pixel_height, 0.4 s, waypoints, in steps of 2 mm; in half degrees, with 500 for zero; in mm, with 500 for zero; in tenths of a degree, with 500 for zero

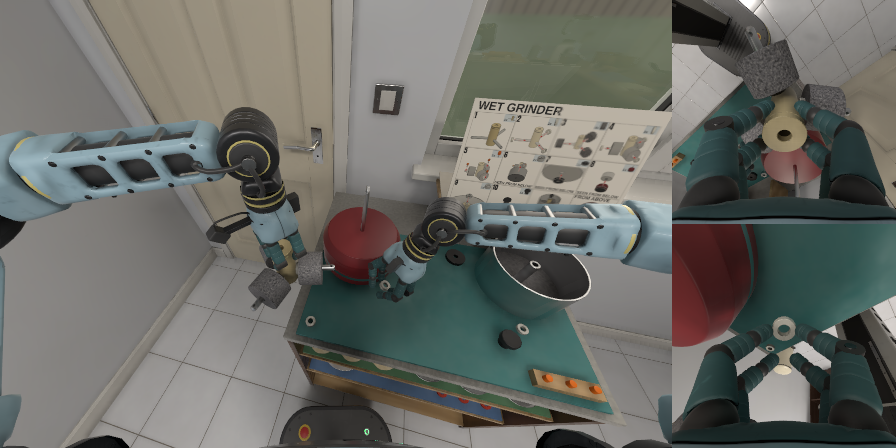R 108 484 252, -35 93 -6, 52 14 -84, 22, tips 19 -19 131, 19 19 131, -19 14 130, -19 -13 130. L -102 351 250, 0 100 0, -60 0 80, 18, tips 19 18 130, 19 -17 130, -19 -16 130, -19 16 130. Base. Camera 1441, 0 73 68, 100 0 0

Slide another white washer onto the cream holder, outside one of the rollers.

R393278494477532555486t500501500i500495498m500500500r500500500 L284251547500500500485t498474487i508539473m508537475r508463475 B500500500
